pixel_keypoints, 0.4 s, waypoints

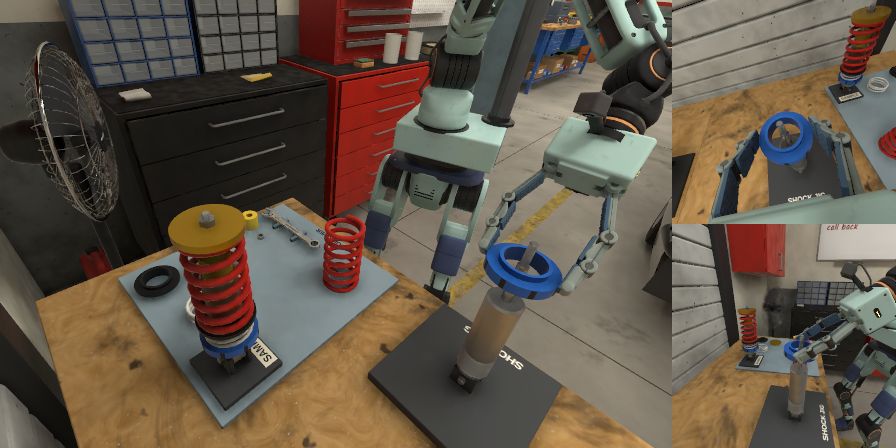R 233 42 418, -58 81 -8, -70 -45 55, 84. Base. Camera 552, 5 -81 -59

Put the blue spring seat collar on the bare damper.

R706527631696664649630604619 B500500500
